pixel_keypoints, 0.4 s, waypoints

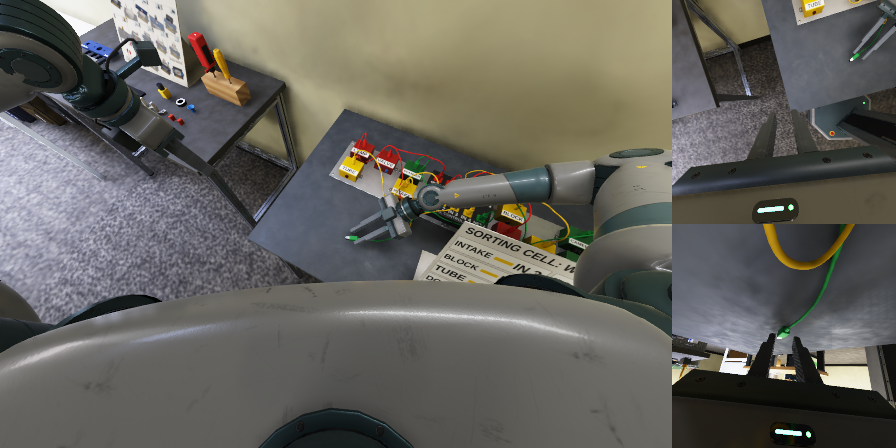R 69 39 735, -74 43 51, 24 88 -40, 32. L -295 -128 488, 12 25 96, 81 53 -23, 28. Base. Head -3 66. Camera 1519, 0 -41 -91

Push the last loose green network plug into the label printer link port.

R551496522518508517522529518 L315358499372419500357404499 B501500500
